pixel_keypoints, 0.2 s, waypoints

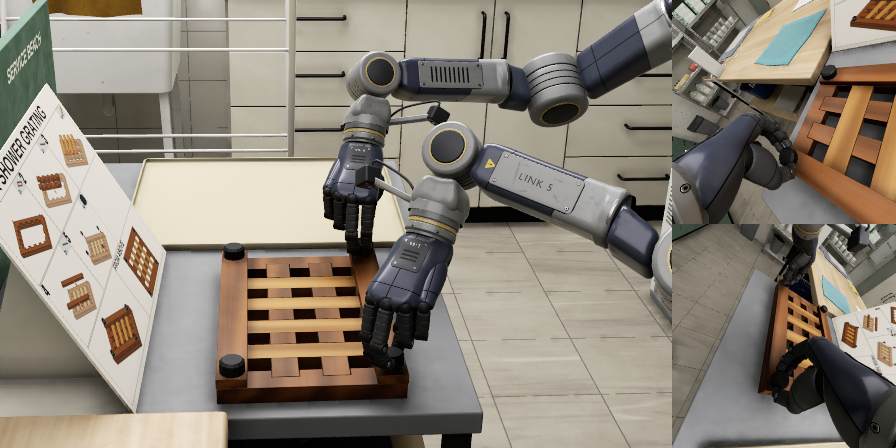R 39 25 1456, -2 91 41, -23 40 -89, 23, tips 15 28 124, 24 66 125, 7 66 125, -10 40 63, -21 39 57. L 63 146 1178, -2 91 41, 52 -34 78, 23, tips 16 -27 124, 24 -65 125, 6 -66 125, -10 -40 64, -21 -39 57. Base. Camera 1545, 2 -91 -41

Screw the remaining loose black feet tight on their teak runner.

R529408499532521493521530505t502510497i499495499m499495499r500500498l500501498 L557547499563681491544692508t500491497i500506499m500504499r500500497l501500499 B500500500
